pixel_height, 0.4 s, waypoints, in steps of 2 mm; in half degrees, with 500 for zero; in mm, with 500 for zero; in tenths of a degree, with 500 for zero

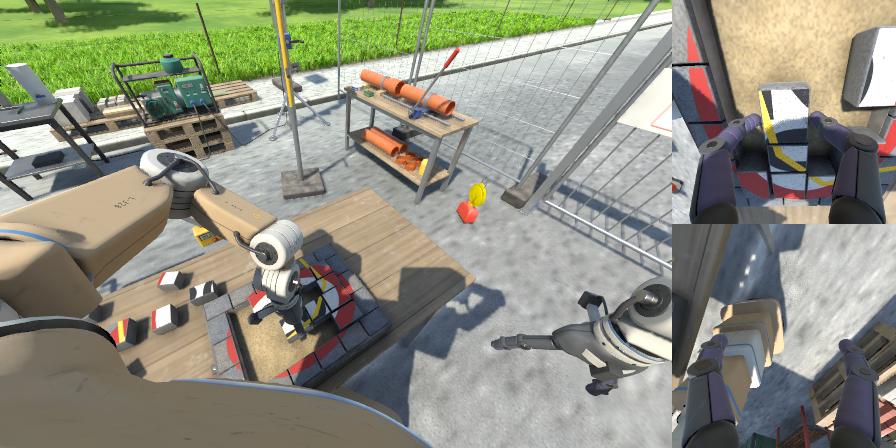R 379 477 90, 0 100 0, 88 0 -47, 126, tips 0 -74 146, 0 74 147. L -110 616 217, 1 100 0, -54 1 84, 56, tips 0 38 146, 0 -35 147. Base. Camera 1483, 0 73 68, 100 0 0

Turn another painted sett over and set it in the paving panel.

R544365503500500500500t500500500i500500500 L277309458500488501537t500518500i500480500 B500501500
